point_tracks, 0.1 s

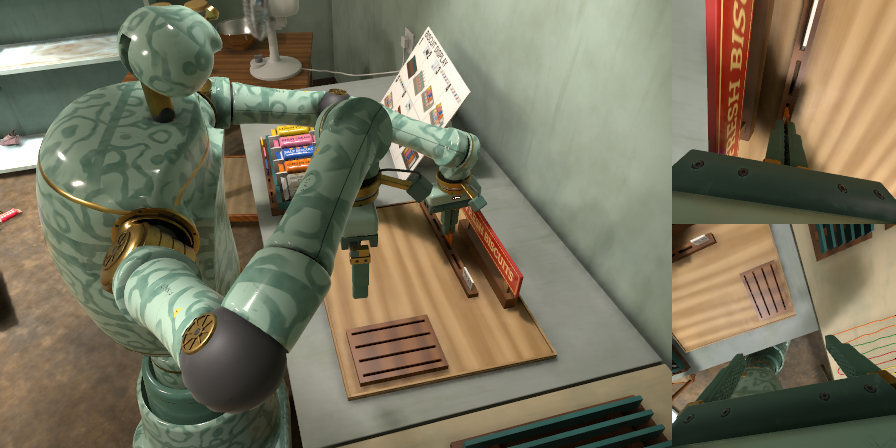R 27 50 736, 3 75 66, 10 66 -75, 110. L 251 9 1144, 8 74 67, -98 19 -10, 3. Base. Camera 838, -3 -75 -66
0: (352.8, 191.6, 0.657)
1: (348.1, 227.6, 0.785)
2: (359.7, 291.7, 0.687)
10: (451.6, 184.5, 1.063)
11: (442.6, 227.8, 1.143)
12: (452.3, 225.8, 1.145)
base: (0.000, 0.000, 0.000)

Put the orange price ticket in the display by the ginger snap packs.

0: (352.4, 191.4, 0.657)
1: (347.8, 227.4, 0.785)
2: (359.4, 291.5, 0.687)
10: (449.8, 166.1, 1.038)
11: (441.0, 211.3, 1.118)
12: (449.7, 209.7, 1.120)
